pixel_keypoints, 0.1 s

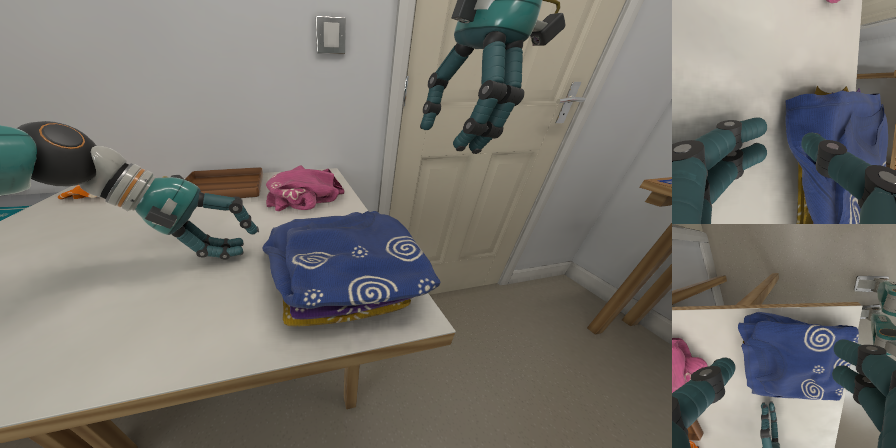R 147 -127 314, -19 82 53, 21 57 -80, 79, tips 0 -48 146, 12 47 147, -12 47 147. L -163 22 417, 68 44 59, 68 -67 -29, 27, tips 0 23 145, 12 -22 146, -12 -21 146. Base. Head -12 30. Camera 1069, 0 -87 -50

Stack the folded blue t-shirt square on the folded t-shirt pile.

R660176500590341505636371493t500500500i500500500m500500500 L334469513417504509400534513t500500500i500499500m500500500 B500500500
